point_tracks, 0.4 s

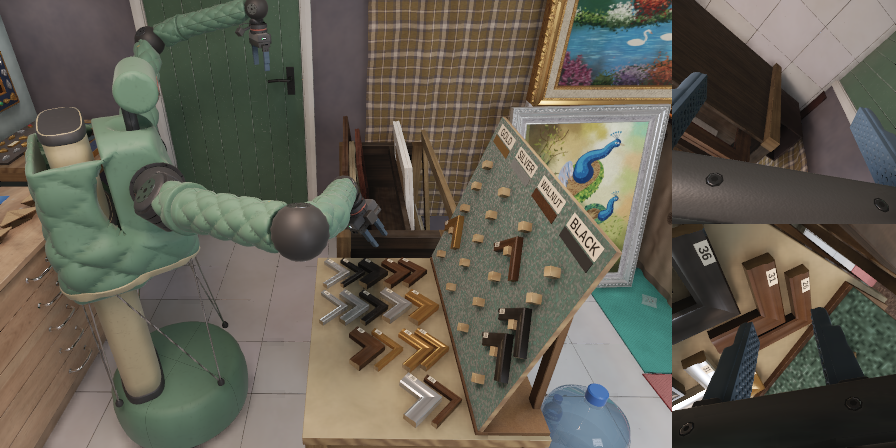R 138 44 1487, 55 71 44, 60 -71 38, 41. L -299 -640 1851, 1 84 54, -47 -47 74, 110. Base. Camera 1689, -1 -84 -54
0: (358.2, 210.0, 1.433)
1: (372.5, 243.6, 1.475)
2: (383.1, 230.0, 1.498)
10: (257.7, 31.6, 1.786)
11: (254.9, 60.1, 1.899)
12: (266.4, 67.0, 1.802)
base: (0.000, 0.000, 0.000)

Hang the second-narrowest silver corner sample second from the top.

0: (340.4, 212.9, 1.443)
1: (343.5, 248.6, 1.489)
2: (356.1, 238.2, 1.520)
10: (257.6, 31.6, 1.786)
11: (254.9, 60.2, 1.899)
12: (266.4, 67.0, 1.802)
